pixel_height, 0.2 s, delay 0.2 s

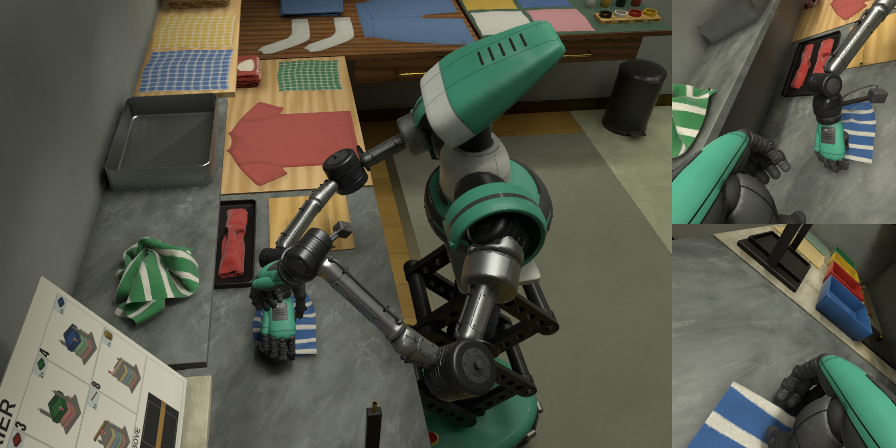R -116 1183 895, 0 100 2, 7 2 -100, 29, tips 15 26 124, 21 70 125, 4 70 125, -12 71 122, -27 73 109. L -96 901 782, 9 99 -8, 74 -12 -66, 45, tips 15 -17 124, 21 -77 125, 4 -77 125, -13 -77 122, -28 -79 110. Base. Camera 1210, 0 66 75, 100 0 0

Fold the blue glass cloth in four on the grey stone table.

R288350018500500500503t500497500i500501500m500499500r500500500l500500500 L287304309500500500501t500500500i500500500m500501500r500500500l500500500 B500500500
